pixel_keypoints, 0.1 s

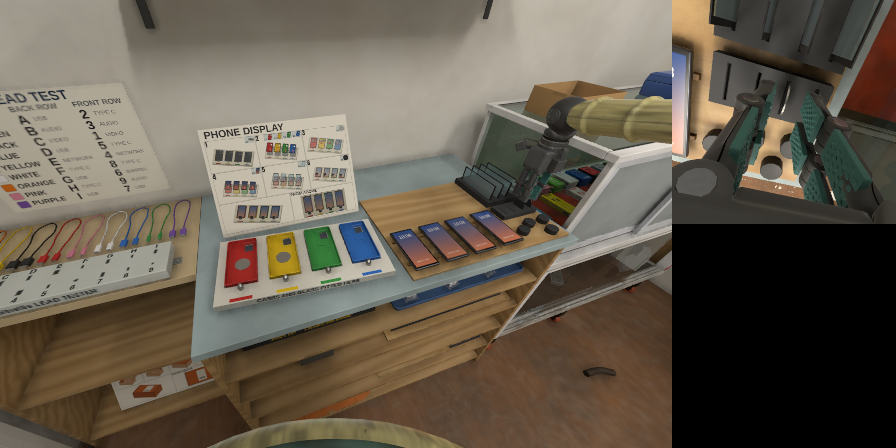R 583 -97 827, 0 76 65, 95 -21 24, 26. Base. Camera 1391, 0 -76 -65

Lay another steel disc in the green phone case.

R706400507 B500500500
